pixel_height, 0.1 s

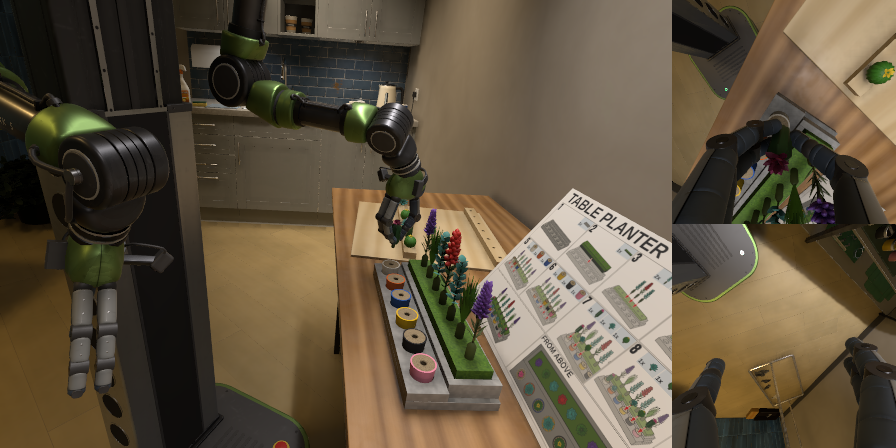R -281 334 345, -9 93 -35, 62 -22 -76, 126, tips 0 -75 146, 12 74 147, -12 74 147. L 153 334 735, -7 100 -3, 86 8 50, 9, tips 0 13 145, 12 -11 146, -12 -14 147. Base. Camera 453, 3 40 92, 100 -6 0

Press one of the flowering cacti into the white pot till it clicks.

R083350119i500500500m500500500 L393243103499510500491t500478489i500517492m500521491 B500500500
